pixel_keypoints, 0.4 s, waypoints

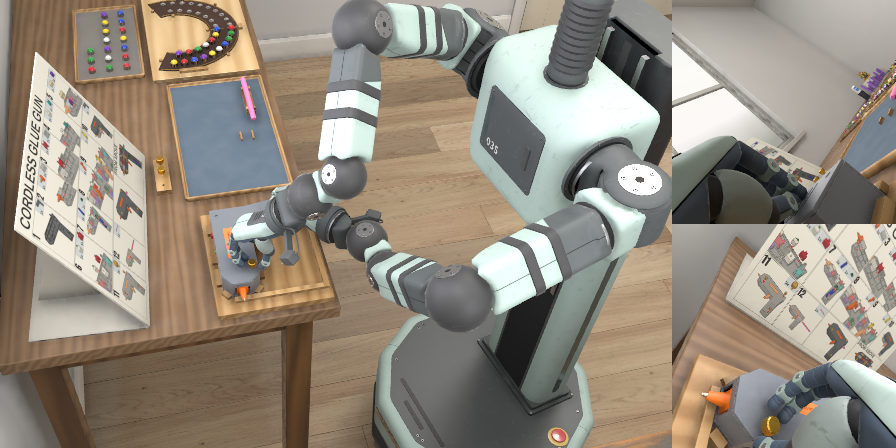R -141 63 1343, -4 68 73, -95 -26 19, 22, tips 12 22 104, 20 57 105, 5 56 105, -9 33 54. L -99 -35 1446, -62 12 77, 51 81 28, 0, tips 12 -41 102, 19 -43 106, 3 -43 106, -11 -40 103. Base. Camera 1096, 4 -68 -73

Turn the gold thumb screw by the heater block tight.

R412480501429546510404561492t500500500i500500500m500500500r500500500 L484459505448484505441467505t501501501i499506498m500505498r501502500 B500500500
